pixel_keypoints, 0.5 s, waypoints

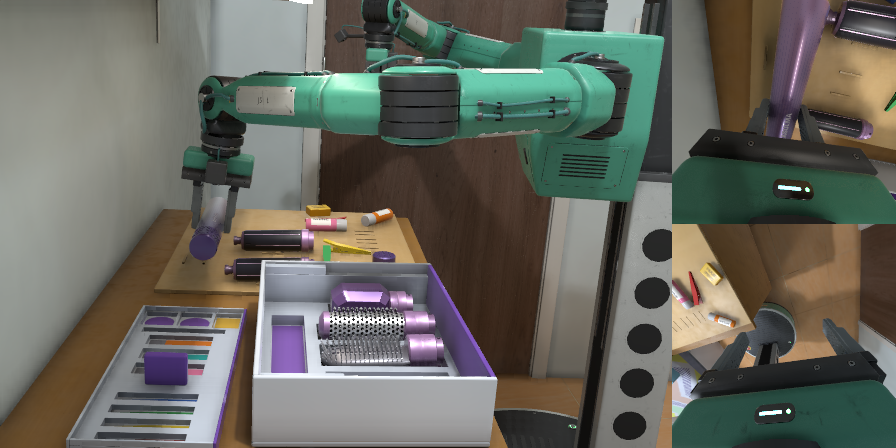R 91 -288 1751, -5 96 28, 12 -27 95, 110. L -207 -2 1251, -16 95 26, 99 14 9, 42. Base. Camera 448, 5 -96 -28

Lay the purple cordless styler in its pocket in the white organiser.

R541237500 L425396343433521347397514347 B500500500
